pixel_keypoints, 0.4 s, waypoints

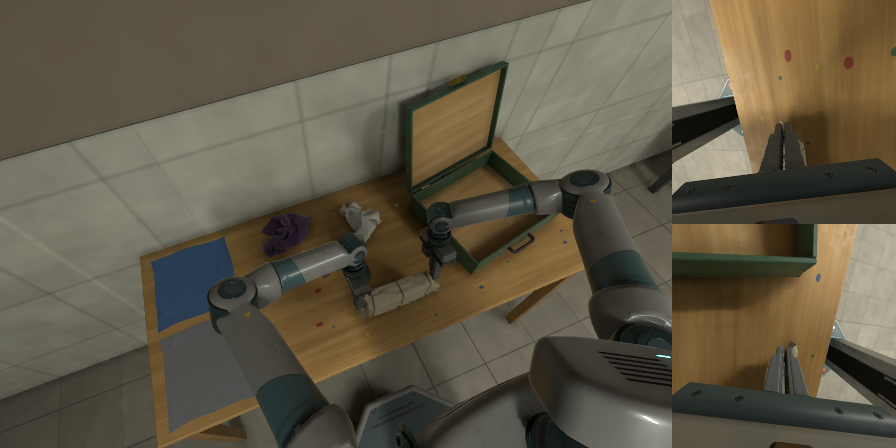R 325 165 1172, 12 71 69, 34 63 -70, 4. L 72 253 1127, 13 72 69, -34 -62 71, 4. Base. Camera 1168, -4 -54 -84

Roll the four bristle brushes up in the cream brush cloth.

R598531497595565495599576488 L517578496520609495524620487 B500500500
